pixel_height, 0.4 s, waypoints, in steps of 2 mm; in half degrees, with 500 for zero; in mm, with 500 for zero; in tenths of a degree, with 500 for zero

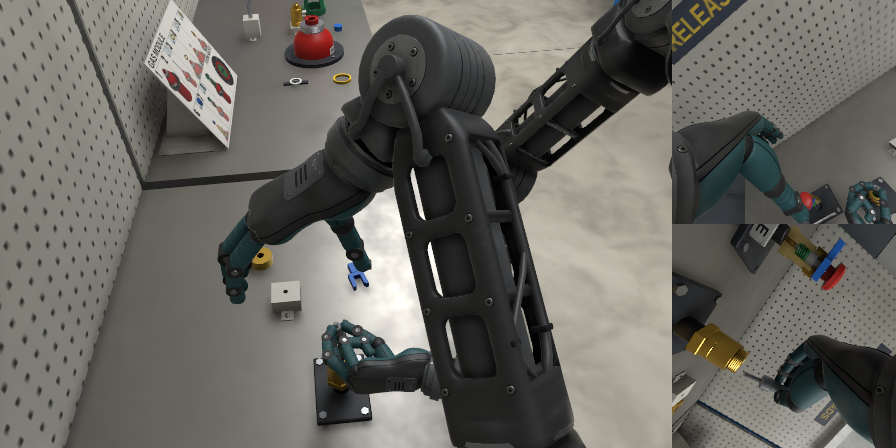R -23 633 436, -56 -1 83, -83 0 -56, 7, tips 15 35 124, 24 57 125, 6 58 125, -10 43 56. L -51 370 331, 0 100 0, 100 0 8, 96, tips 15 12 123, 21 -106 124, 4 -106 125, -13 -107 122. Base. Camera 1669, -3 69 72, 100 5 0

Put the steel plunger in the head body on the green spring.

R339335514492500509493t501515495i498492497m500494497r500500500 L300266650
